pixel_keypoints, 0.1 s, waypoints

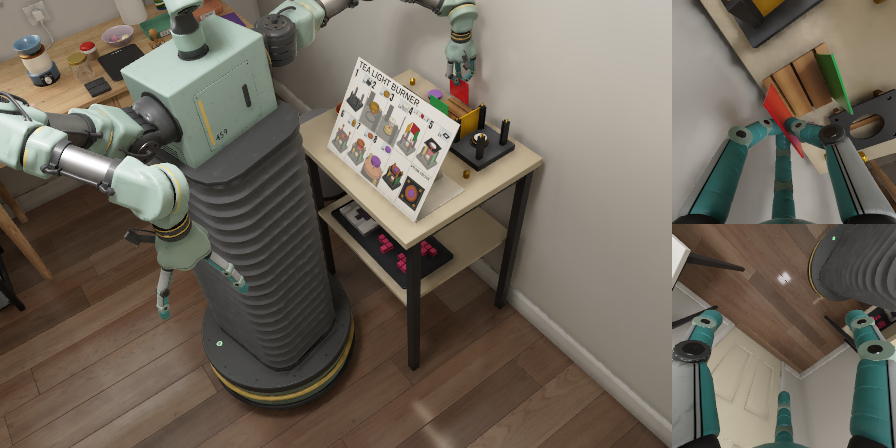R -248 105 1066, 10 65 75, 65 -61 45, 142, tips 0 -82 147, 71 41 147, -71 41 147. L 385 -448 1822, 13 63 76, -82 51 -28, 0, tips 0 9 146, 5 -5 146, -6 -5 146. Base. Camera 1235, -10 -65 -75

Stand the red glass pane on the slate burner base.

R344523500329630500396543500 L629213465623268466631262468t500484491i482512486m518511487 B499500499
